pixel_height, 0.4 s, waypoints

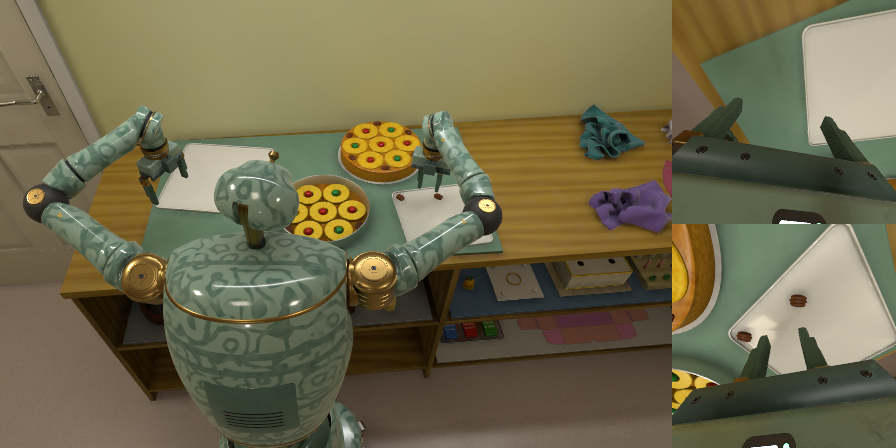R 259 992 1036, 0 100 -2, 94 -1 -34, 40. L -477 910 960, -1 100 0, 48 0 88, 110. Base. Camera 1078, -1 75 67, 100 2 0

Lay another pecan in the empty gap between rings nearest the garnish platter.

R438185067500529499500 L169186167500500500500 B500500500
